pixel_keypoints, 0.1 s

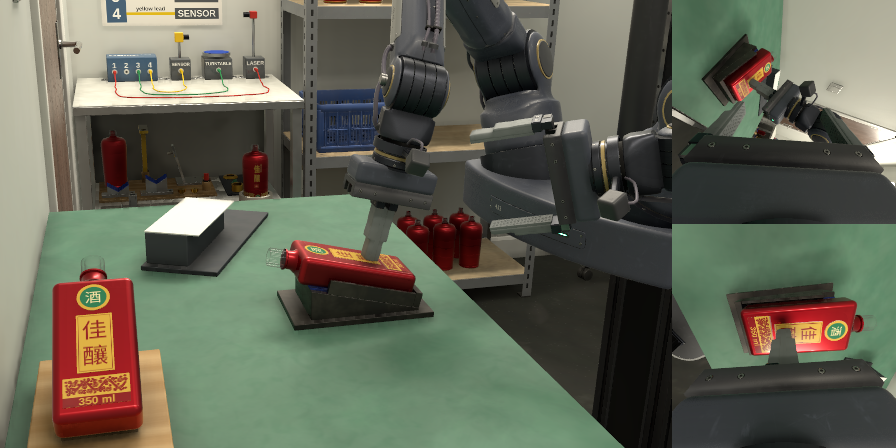R 48 35 1126, -25 94 25, -93 -16 -33, 0. L 187 -50 1010, -91 10 40, -27 -88 -38, 110. Base. Camera 1291, 2 -95 -32

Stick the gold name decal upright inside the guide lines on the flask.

R557390498555522504513512493 L755417500 B500500500
